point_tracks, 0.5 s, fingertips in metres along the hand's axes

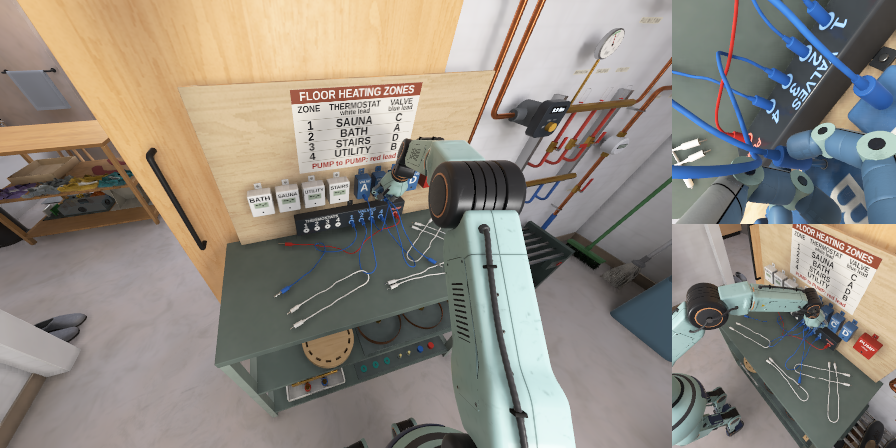R 189 -94 873, -13 44 89, -30 -87 38, 20, tips 0 27 100, 13 4 134, -13 4 134. Base. Camera 685, 0 -75 -66
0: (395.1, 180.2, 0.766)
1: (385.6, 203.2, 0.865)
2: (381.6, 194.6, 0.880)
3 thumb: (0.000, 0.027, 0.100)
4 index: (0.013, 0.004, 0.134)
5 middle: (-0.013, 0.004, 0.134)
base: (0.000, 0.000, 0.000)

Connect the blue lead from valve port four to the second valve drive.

0: (394.0, 178.4, 0.773)
1: (384.0, 199.7, 0.875)
2: (381.6, 194.5, 0.884)
3 thumb: (0.000, 0.028, 0.100)
4 index: (0.003, 0.002, 0.128)
5 middle: (-0.004, 0.003, 0.130)
